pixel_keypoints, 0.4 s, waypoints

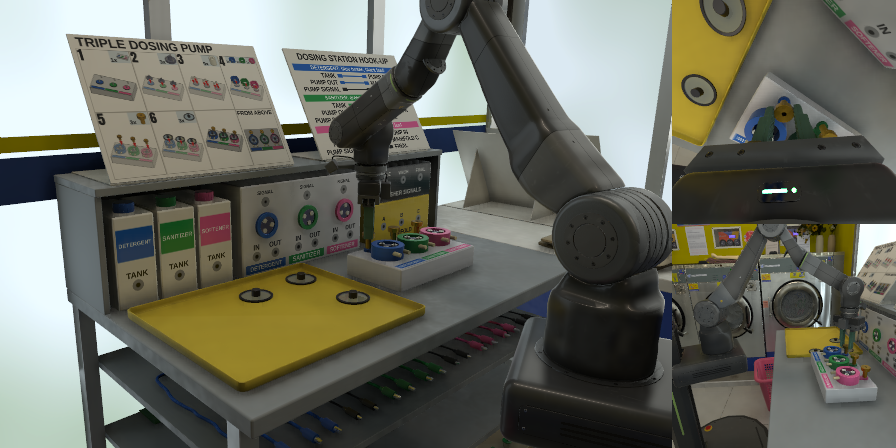R 74 17 1277, -1 97 24, 11 -23 97, 27. Base. Camera 418, 1 -97 -24

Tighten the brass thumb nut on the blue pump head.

R533432500522514500539507501 B500500500
